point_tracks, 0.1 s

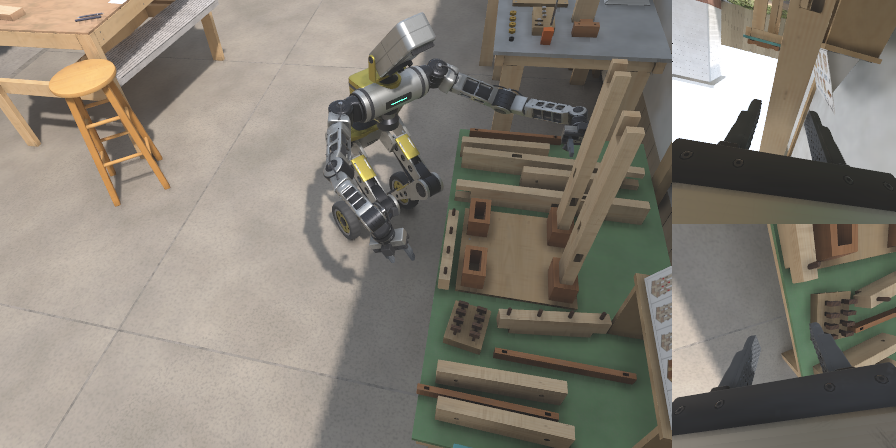R 210 107 1519, 49 58 65, 85 -15 -51, 59. L 822 -235 1594, -26 73 -63, 96 14 -24, 52. Base. Camera 1459, -10 -66 -74
0: (384.9, 235.3, 1.441)
1: (389.6, 257.9, 1.539)
2: (412.4, 255.0, 1.499)
10: (578.7, 130.9, 1.670)
11: (592.7, 153.9, 1.586)
12: (569.4, 151.7, 1.603)
base: (0.000, 0.000, 0.000)

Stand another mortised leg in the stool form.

10: (578.7, 130.8, 1.670)
11: (592.7, 153.9, 1.586)
12: (569.4, 151.6, 1.603)
